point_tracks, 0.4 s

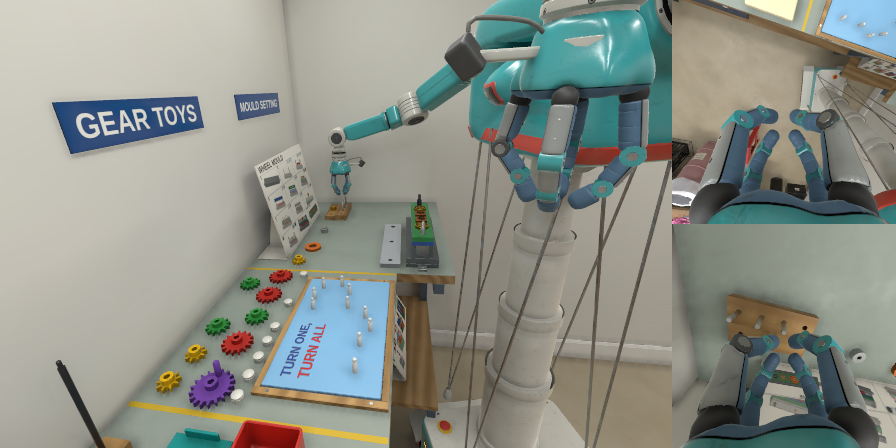R 23 -133 1315, 7 92 38, -66 33 -67, 19, tips 0 -16 123, 16 0 123, 0 16 123, -16 0 123. L 184 -28 275, 6 93 37, -76 -20 62, 21, tips 0 18 123, 18 0 123, 0 -17 123, -17 0 123. Base. Camera 477, -7 -92 -37
0: (338.5, 160.7, 1.269)
1: (343.6, 189.0, 1.328)
2: (337.4, 191.5, 1.302)
3: (0.000, -0.016, 0.123)
4: (0.016, 0.000, 0.123)
5: (0.000, 0.016, 0.123)
6: (-0.016, 0.000, 0.123)
10: (585.0, 27.0, 0.230)
11: (525.5, 186.9, 0.288)
12: (583.0, 193.7, 0.262)
13: (0.000, 0.018, 0.123)
14: (0.018, 0.000, 0.123)
15: (0.000, -0.017, 0.123)
16: (-0.017, 0.000, 0.123)
base: (0.000, 0.000, 0.000)

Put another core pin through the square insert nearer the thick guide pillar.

0: (338.8, 165.8, 1.278)
1: (344.0, 193.7, 1.336)
2: (337.8, 196.3, 1.310)
10: (584.9, 27.2, 0.230)
11: (525.3, 187.0, 0.288)
12: (583.2, 193.9, 0.262)
13: (0.000, 0.018, 0.122)
15: (0.000, -0.017, 0.122)
16: (-0.018, 0.000, 0.123)
